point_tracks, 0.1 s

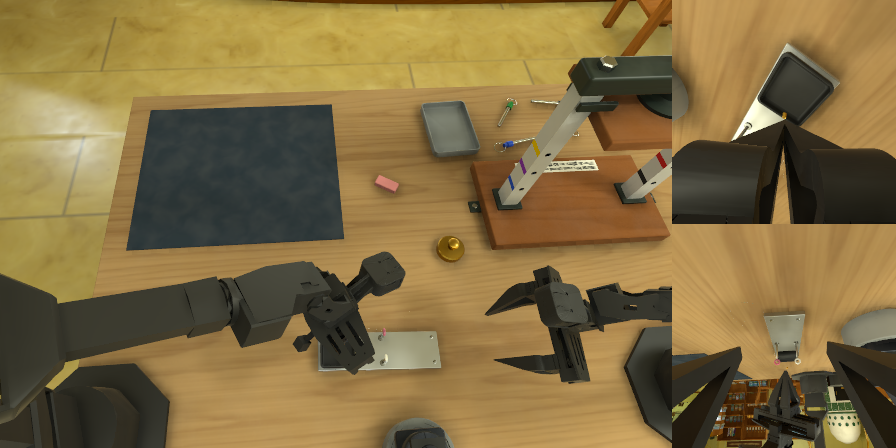R 238 165 622, -72 34 61, 2 88 -47, 66. L 15 174 643, 23 51 83, -51 -66 55, 0. Camera 1472, 3 -47 -88
0: (583.4, 317.6, 0.550)
1: (490.4, 305.9, 0.643)
2: (502.2, 364.5, 0.602)
10: (325.2, 310.6, 0.544)
11: (341.7, 331.7, 0.649)
12: (348.5, 342.4, 0.638)

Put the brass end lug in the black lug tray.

0: (583.4, 317.7, 0.550)
1: (490.3, 305.9, 0.642)
2: (502.1, 364.5, 0.602)
10: (314.6, 312.6, 0.545)
11: (336.9, 332.7, 0.649)
12: (343.2, 343.5, 0.638)
